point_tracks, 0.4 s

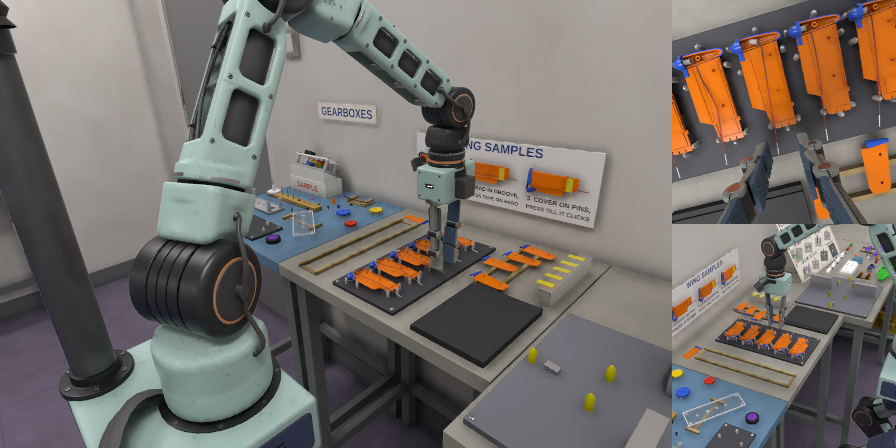R 208 60 818, 7 92 38, 75 -30 59, 30. Base. Camera 423, -7 -92 -38
0: (444.2, 195.6, 0.773)
1: (434.5, 258.7, 0.804)
2: (450.1, 249.8, 0.833)
base: (0.000, 0.000, 0.000)

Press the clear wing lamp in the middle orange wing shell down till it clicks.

0: (444.7, 190.7, 0.771)
1: (434.9, 254.2, 0.802)
2: (450.5, 245.5, 0.831)
